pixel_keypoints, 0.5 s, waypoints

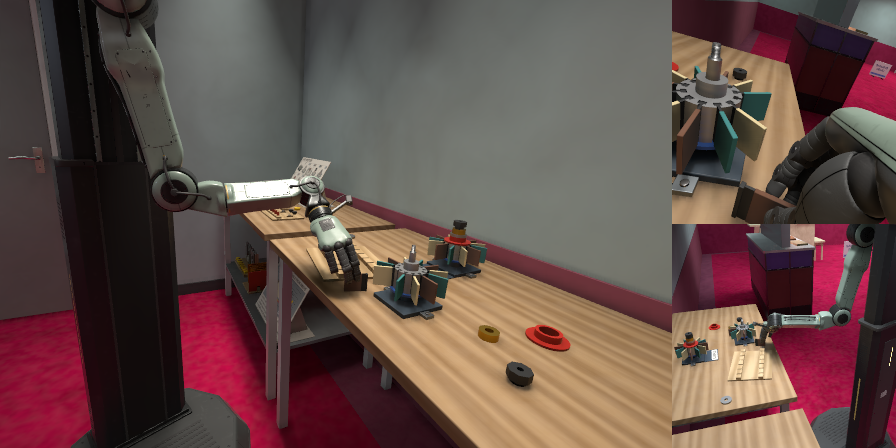R 37 131 830, 30 94 16, 18 11 -98, 6, tips 20 44 149, 30 70 151, 8 67 150, -13 49 79. Base. Camera 372, 6 -97 -24

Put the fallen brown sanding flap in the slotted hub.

R500509500512573496515575505t501513496i499492498m500492497r500500497 B500500500
